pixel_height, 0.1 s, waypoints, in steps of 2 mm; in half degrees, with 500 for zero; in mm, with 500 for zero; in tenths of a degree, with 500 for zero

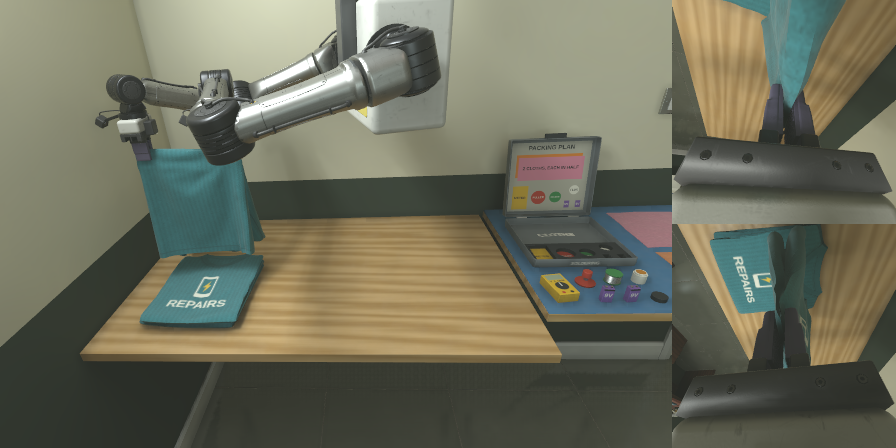R -543 296 1041, 0 100 0, -2 0 100, 7. L -308 299 1045, 0 100 0, -2 0 100, 6. Base. Camera 1497, -3 46 89, 100 6 0

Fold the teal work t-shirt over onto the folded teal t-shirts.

R144154601500501500497 L229150600500501500498 B500500465
